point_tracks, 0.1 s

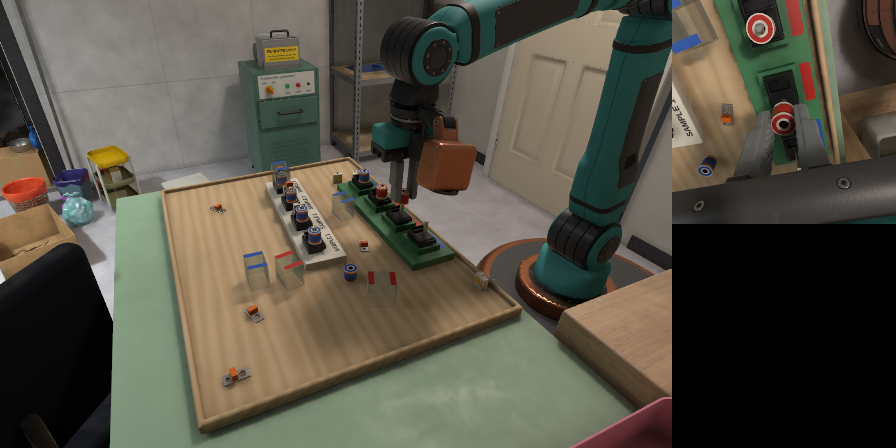R 115 -54 704, 0 84 54, 93 -21 32, 20. Camera 1263, 0 -84 -54
0: (409.7, 122.6, 0.639)
1: (392.5, 193.5, 0.698)
2: (412.9, 189.2, 0.710)

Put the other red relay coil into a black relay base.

0: (408.6, 132.5, 0.648)
1: (393.3, 201.3, 0.707)
2: (410.5, 197.6, 0.718)
